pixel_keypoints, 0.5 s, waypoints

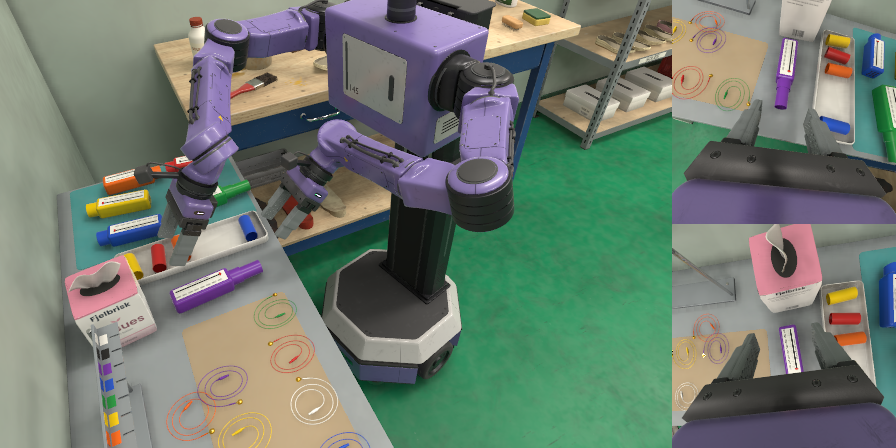R -306 40 861, -44 81 39, -50 -58 64, 74. L -126 -3 964, -62 76 21, -50 -58 64, 60. Base. Camera 779, -3 -73 -69

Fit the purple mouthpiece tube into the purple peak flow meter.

done
